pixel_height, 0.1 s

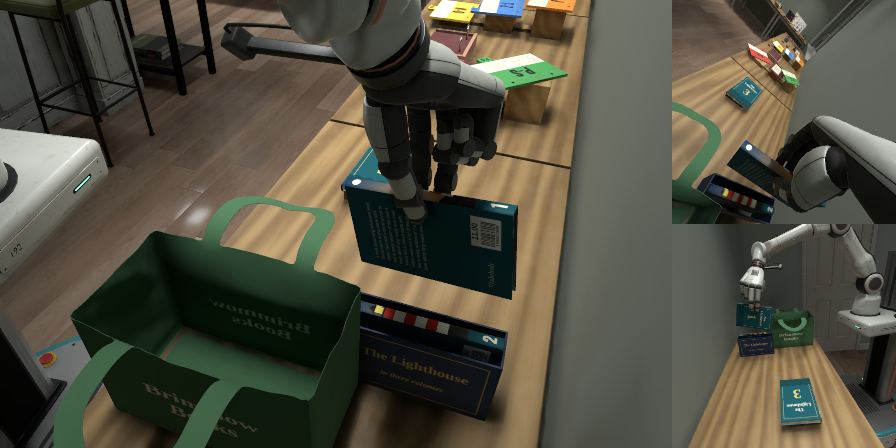R 91 345 447, 16 98 -13, 52 3 86, 11, tips 21 53 175, 33 86 178, 9 86 177, -14 61 80, -31 59 72. Base. Camera 631, 0 65 76, 100 0 0

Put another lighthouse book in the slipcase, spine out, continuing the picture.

R426229278500485505489t503526490i497483493m499484492r500500500l500500500 B500500500
